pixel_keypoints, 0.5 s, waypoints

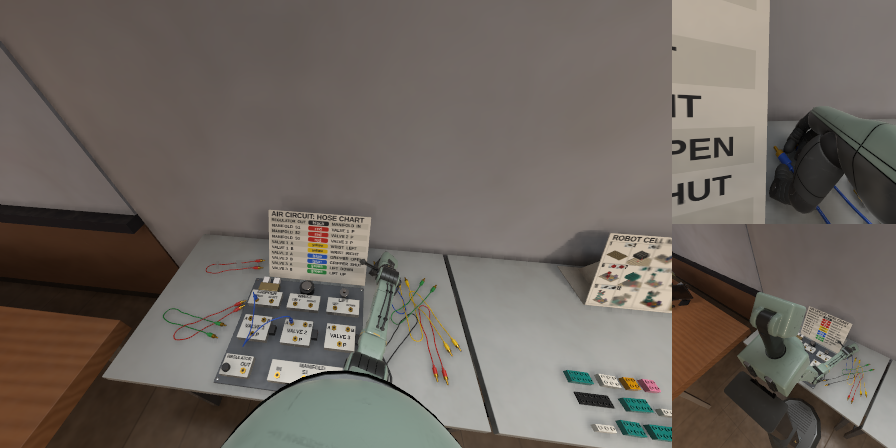R 184 199 1074, -26 42 87, 63 -61 48, 10, tips 23 36 128, 24 78 131, 7 52 89, -13 48 80. Base. Head 3 44. Camera 889, 0 -72 -70

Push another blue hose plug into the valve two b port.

R550552502538565505539561499t500504501i501492500m500500500r500500500
